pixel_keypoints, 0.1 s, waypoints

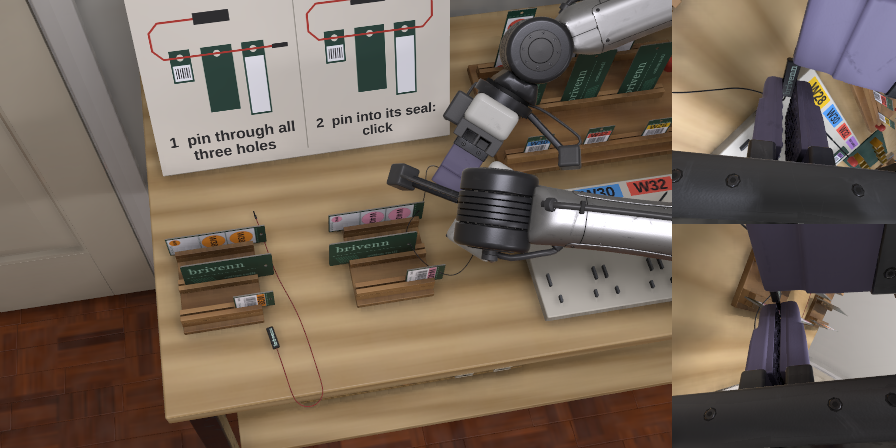R 135 -52 930, -51 83 23, -21 14 -97, 2. L 174 -13 916, 14 0 99, 53 -84 -7, 7. Base. Camera 884, 2 -46 -89

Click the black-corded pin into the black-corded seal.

R673304500618436497616438502 L651475500650468500640490500 B501500500
